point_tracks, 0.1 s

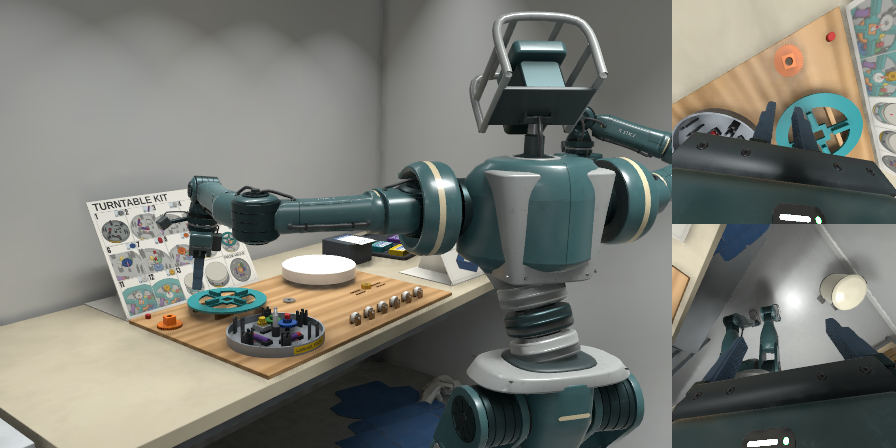R 597 -56 1625, -1 98 19, 97 -4 25, 110. L -310 130 1454, -12 98 18, -18 -20 96, 24. Base. Camera 531, 1 -98 -20
0: (577.3, 152.7, 1.602)
1: (550.4, 201.5, 1.609)
2: (596.0, 200.0, 1.641)
10: (200.9, 228.7, 1.432)
11: (196.7, 278.2, 1.475)
12: (196.2, 283.8, 1.432)
base: (0.000, 0.000, 0.000)

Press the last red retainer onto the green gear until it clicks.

0: (577.3, 152.7, 1.602)
1: (550.4, 201.6, 1.609)
2: (596.0, 200.0, 1.641)
10: (178.1, 234.6, 1.454)
11: (172.0, 283.1, 1.495)
12: (170.8, 288.7, 1.453)
